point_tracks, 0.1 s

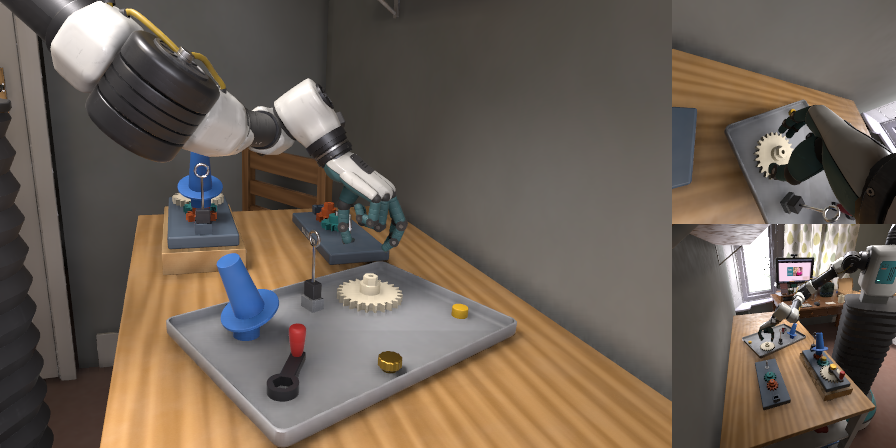R 50 23 829, -5 95 30, 95 13 -27, 50, tips 15 14 124, 24 79 126, 6 79 125, -10 40 66, -22 39 60. Base. Camera 354, 4 -96 -29
0: (371.7, 162.7, 0.794)
1: (345.2, 234.5, 0.839)
2: (388.4, 240.7, 0.820)
3: (0.015, 0.014, 0.124)
4: (0.024, 0.079, 0.126)
5: (0.006, 0.079, 0.125)
6: (-0.010, 0.040, 0.066)
7: (-0.022, 0.039, 0.060)
base: (0.000, 0.000, 0.000)

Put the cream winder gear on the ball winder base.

0: (372.1, 162.8, 0.791)
1: (345.5, 234.7, 0.836)
2: (388.8, 240.9, 0.817)
3: (0.015, 0.013, 0.124)
7: (-0.021, 0.039, 0.059)
base: (0.009, 0.005, -0.032)
